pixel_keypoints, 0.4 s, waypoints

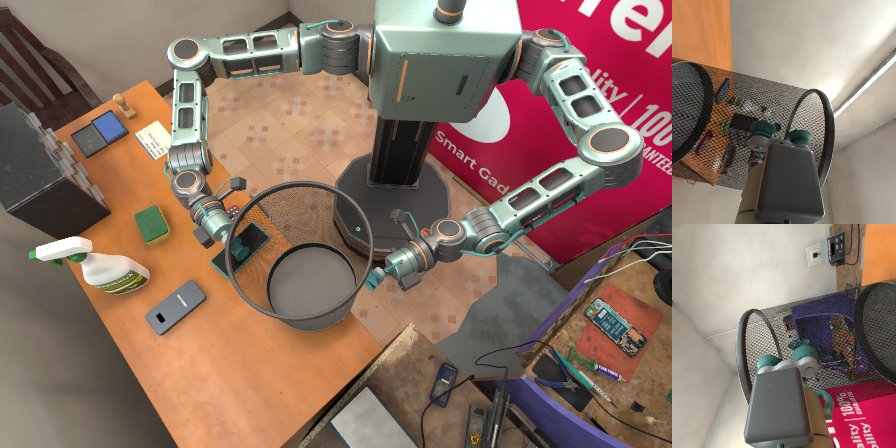R -185 60 719, 63 69 -36, 7 41 91, 40. L 53 112 698, -88 42 -22, 5 -38 -92, 40. Camera 1821, -1 -41 -91

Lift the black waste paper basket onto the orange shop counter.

R340516489360578487373590488 L539589484483625485483634486
